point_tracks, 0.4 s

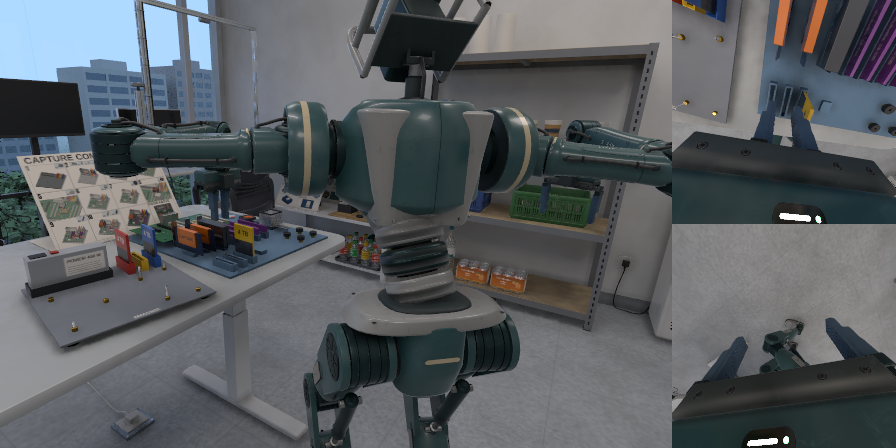R 611 -29 1027, -3 96 29, 59 25 -77, 110. L -306 -25 1021, -3 96 29, 58 -21 79, 22. Base. Camera 413, 3 -96 -28
0: (574.9, 167.1, 0.993)
1: (540.8, 206.8, 1.077)
2: (592.1, 218.3, 0.978)
10: (216.5, 168.3, 0.987)
11: (225.4, 212.1, 1.037)
12: (212.4, 215.3, 1.004)
base: (0.000, 0.000, 0.000)

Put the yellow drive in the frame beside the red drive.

0: (574.9, 167.2, 0.993)
1: (540.8, 206.8, 1.077)
2: (592.1, 218.3, 0.978)
10: (238.8, 168.7, 1.006)
11: (246.7, 211.7, 1.057)
12: (234.8, 214.9, 1.024)
